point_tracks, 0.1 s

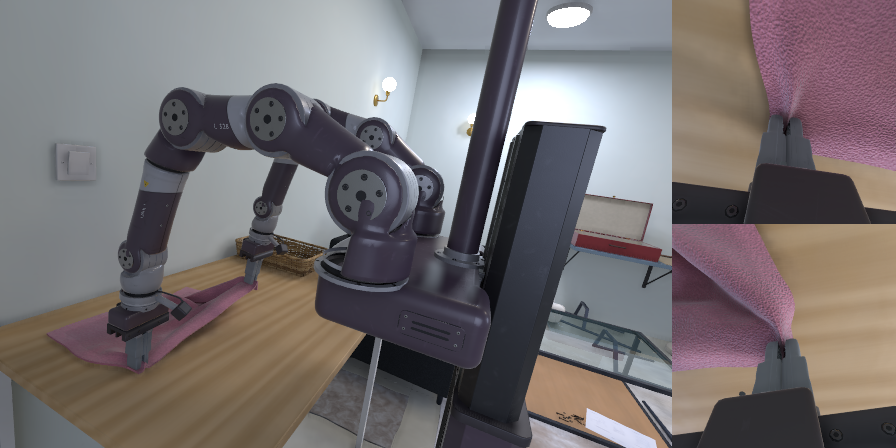R -252 161 956, -28 93 23, 39 -11 91, 5. L -397 271 648, -17 96 21, 35 -14 93, 4. Base. Camera 463, 14 -97 -19
0: (258.7, 240.1, 0.928)
1: (247.0, 278.5, 0.945)
2: (252.3, 276.3, 0.967)
10: (139.7, 303.8, 0.623)
11: (142.3, 355.2, 0.659)
12: (131.1, 361.6, 0.636)
base: (0.000, 0.000, 0.000)

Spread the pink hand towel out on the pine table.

0: (258.8, 240.0, 0.929)
1: (247.1, 278.5, 0.945)
2: (252.4, 276.3, 0.968)
10: (140.2, 304.5, 0.622)
11: (142.1, 355.9, 0.658)
12: (131.1, 362.2, 0.636)
